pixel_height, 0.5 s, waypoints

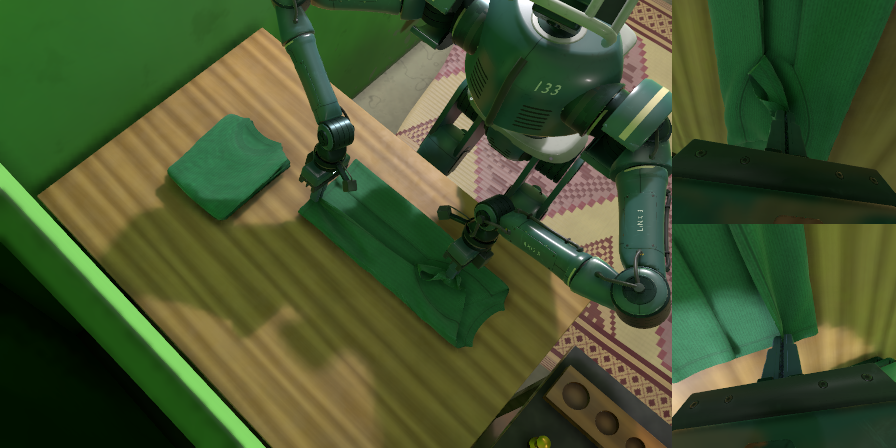R -9 1278 650, -19 97 -18, -67 -26 -69, 2. L 292 1266 460, -21 95 -23, 74 31 60, 2. Base. Camera 1304, 3 91 41, 100 -3 0

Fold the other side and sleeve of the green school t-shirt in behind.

R316194027500500500498 L455264039498478504499
